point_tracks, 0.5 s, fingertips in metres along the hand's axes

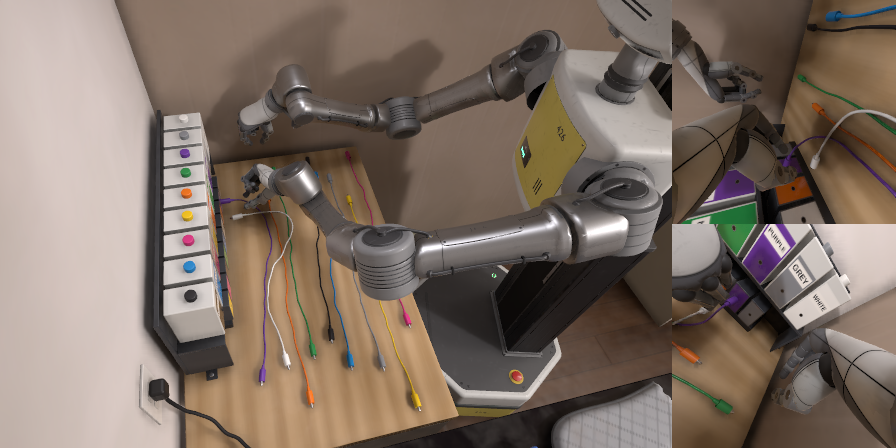R -228 -236 1241, -10 39 92, -97 15 -17, 9, tips 16 33 134, 17 68 135, 7 48 80, -11 43 71. L -232 -66 1149, -69 54 49, 19 78 -59, 12, tips 15 -31 135, 16 -70 136, 7 -47 81, -11 -43 71. Base. Camera 966, 4 -61 -79
0: (252.2, 114.3, 1.131)
1: (260.2, 139.7, 1.244)
2: (250.1, 140.9, 1.239)
3 thumb: (0.016, 0.033, 0.134)
4 index: (0.017, 0.068, 0.135)
5 middle: (0.007, 0.048, 0.080)
6 ring: (-0.011, 0.043, 0.071)
10: (275.5, 171.1, 1.091)
11: (247.6, 202.7, 1.139)
12: (246.7, 193.6, 1.158)
13 thumb: (0.015, -0.031, 0.135)
14 index: (0.016, -0.070, 0.136)
15 middle: (0.007, -0.047, 0.081)
16 ring: (-0.011, -0.043, 0.071)
base: (0.000, 0.000, 0.000)

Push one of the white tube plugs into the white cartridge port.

0: (252.3, 114.2, 1.131)
1: (260.3, 139.6, 1.244)
2: (250.1, 140.8, 1.239)
3 thumb: (0.015, 0.033, 0.134)
4 index: (0.016, 0.068, 0.136)
6 ring: (-0.011, 0.044, 0.071)
10: (275.8, 191.1, 1.127)
11: (241.3, 212.0, 1.172)
12: (242.8, 202.9, 1.191)
